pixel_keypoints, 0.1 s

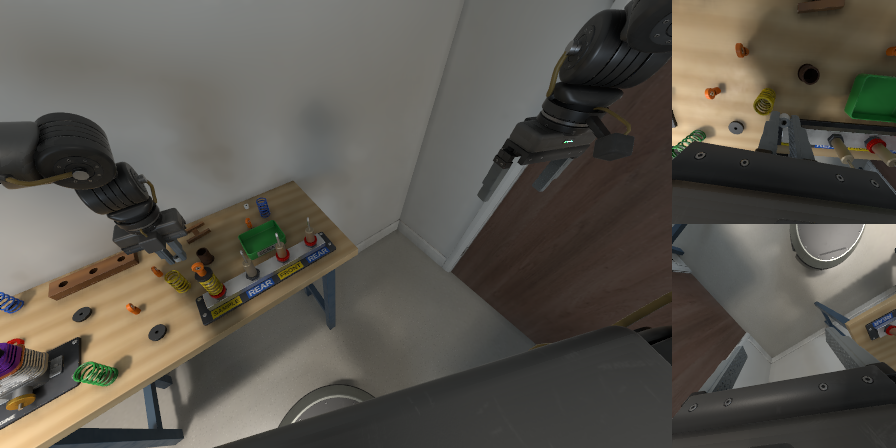R 328 -66 431, 0 66 75, -97 18 -15, 110. L -377 77 552, 0 66 75, 89 -34 31, 15. Base. Camera 584, 0 -66 -75

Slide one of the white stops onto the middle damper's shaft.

R722350500 L341481501371531497362536505 B500500500
